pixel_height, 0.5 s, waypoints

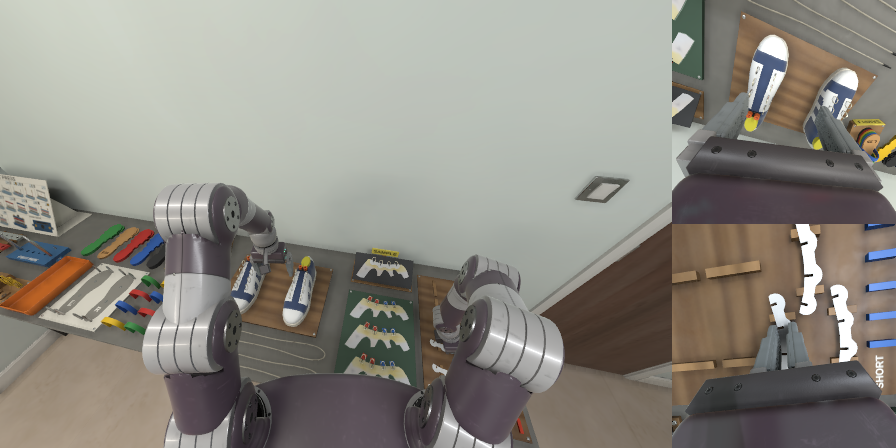R 415 863 270, 41 91 -7, -14 -1 -99, 14. L -204 633 434, 0 100 0, -100 0 2, 94. Base. Camera 884, 0 69 72, 100 0 0

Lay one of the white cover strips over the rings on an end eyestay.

R453343042500500500498 L274270251500500500500 B500500500
